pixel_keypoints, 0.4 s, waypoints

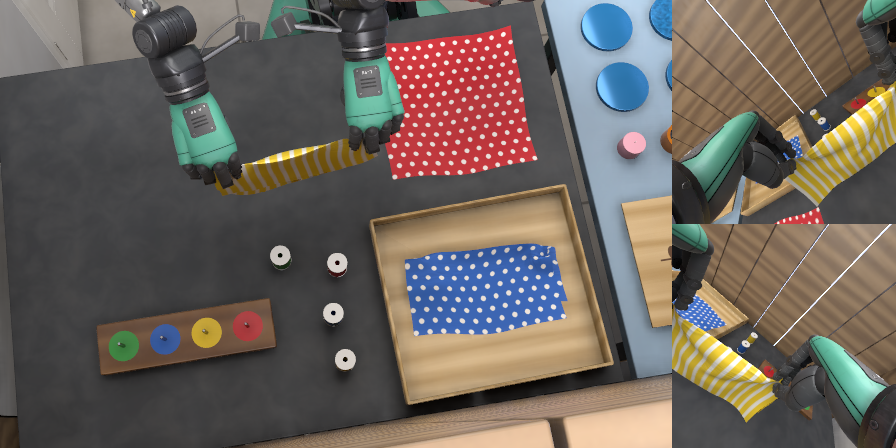R -147 -69 1156, 10 49 86, 34 80 -50, 0, tips 15 30 123, 22 45 124, 5 43 124, -10 43 56, -22 42 51. L 36 -112 1169, 4 51 86, -14 -85 51, 0, tips 16 -29 123, 23 -43 123, 5 -41 122, -10 -43 56, -22 -42 51. Base. Camera 1327, 1 -24 -97

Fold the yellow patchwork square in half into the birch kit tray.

R425403505440476500444492498t502518495i498493496m500494496r500500500l501500500 L574355506570432502573451498t501484495i497505498m501503498r500500500l501500500 B500500500
